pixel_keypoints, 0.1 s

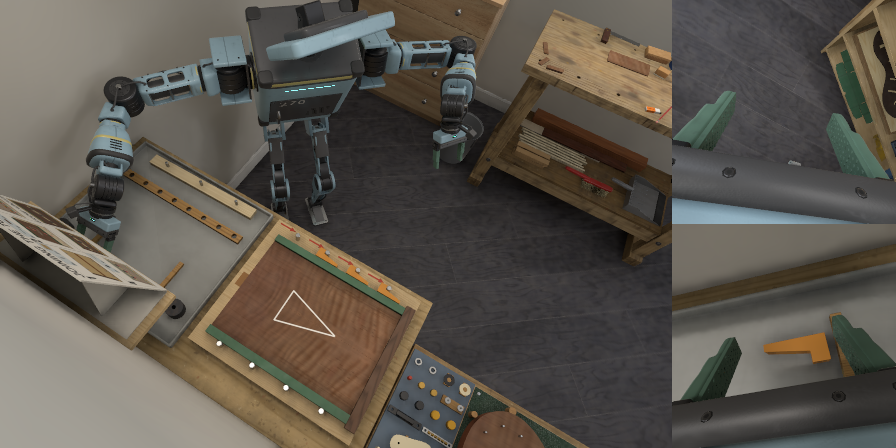R -744 76 1225, -41 87 29, -87 -46 17, 90. L 402 -227 1446, 10 77 63, -91 33 -27, 90. Base. Camera 1267, 9 -47 -88

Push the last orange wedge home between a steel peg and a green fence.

R268491518272554518246529517 L613359500
